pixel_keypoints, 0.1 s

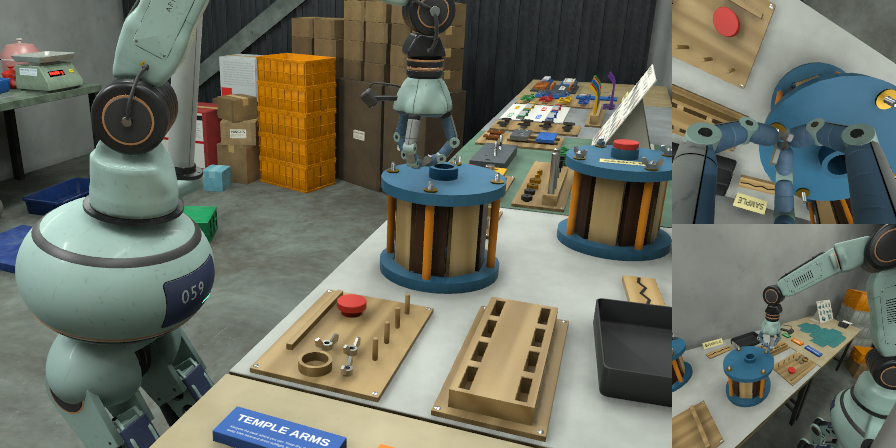R 141 -97 1156, -1 95 33, 43 -29 86, 11, tips 0 -15 132, 10 6 132, -11 7 132. Base. Camera 516, 0 -94 -33

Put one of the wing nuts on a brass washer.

R599284539595389542594385535t500507496i492495494m507495495 B500500500
